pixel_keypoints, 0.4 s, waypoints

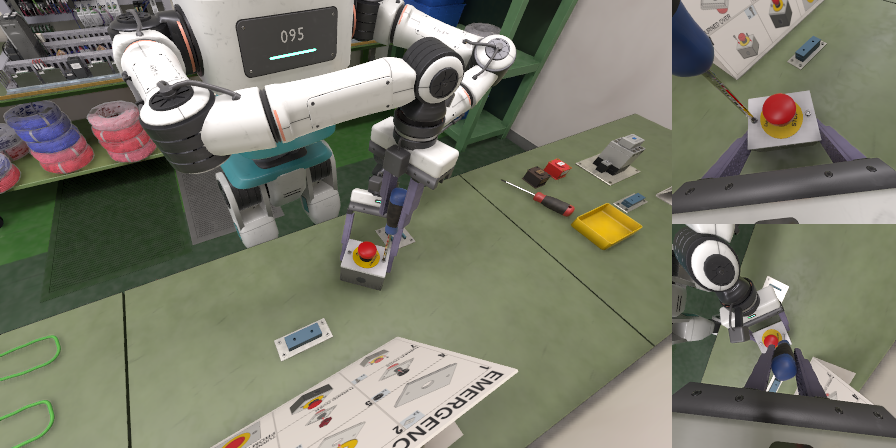R 111 -19 563, -2 65 76, 68 56 -47, 35. L 73 90 727, -19 95 24, -96 -22 15, 101. Base. Camera 638, 3 -65 -76

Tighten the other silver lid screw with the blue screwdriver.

R569409509557479497557491519 L539483500507544497551561501 B500500500
